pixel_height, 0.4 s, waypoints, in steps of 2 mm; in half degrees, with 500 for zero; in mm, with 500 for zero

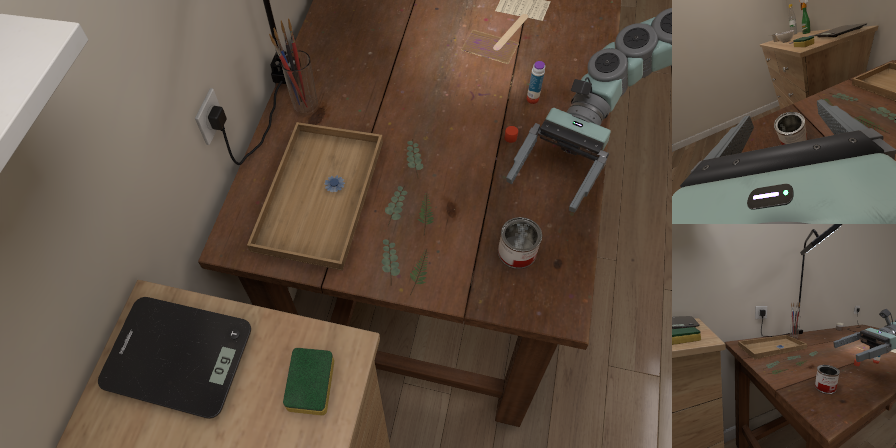R 261 998 678, -55 29 -78, -82 0 58, 110. Camera 1898, -10 84 53, 99 11 0

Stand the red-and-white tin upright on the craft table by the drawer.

R542184455499499500500
